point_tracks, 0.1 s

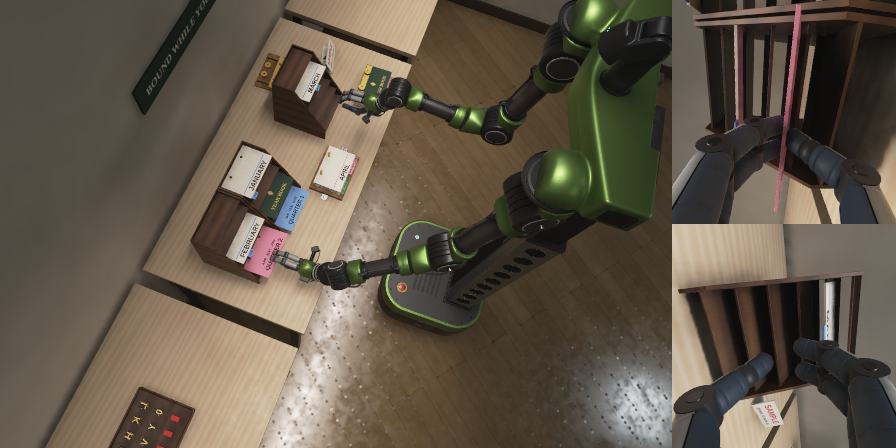R 32 -437 1813, -88 -17 45, -33 -47 -82, 18, tips 0 -18 146, 12 17 147, -12 17 146. L -200 112 1676, -93 -34 12, -1 37 93, 0, tips 0 8 145, 12 -6 146, -12 -6 146. Base. Camera 1723, 7 -35 -94
0: (374.2, 103.8, 1.759)
1: (345.4, 105.0, 1.828)
2: (342.1, 98.0, 1.797)
3: (0.000, -0.018, 0.146)
4: (0.012, 0.017, 0.147)
5: (-0.012, 0.017, 0.146)
10: (308.3, 269.1, 1.662)
11: (275.1, 257.5, 1.686)
12: (274.5, 255.7, 1.667)
13: (0.000, 0.008, 0.145)
14: (0.012, -0.006, 0.146)
15: (-0.012, -0.006, 0.146)
base: (0.000, 0.000, 0.000)

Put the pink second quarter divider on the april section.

0: (372.4, 89.7, 1.752)
1: (343.5, 91.2, 1.822)
2: (340.2, 84.0, 1.790)
5: (-0.012, 0.018, 0.147)
10: (327.7, 275.3, 1.663)
11: (294.1, 262.9, 1.680)
12: (294.0, 261.3, 1.661)
13: (0.000, -0.012, 0.133)
14: (0.012, 0.011, 0.137)
15: (-0.012, 0.009, 0.138)
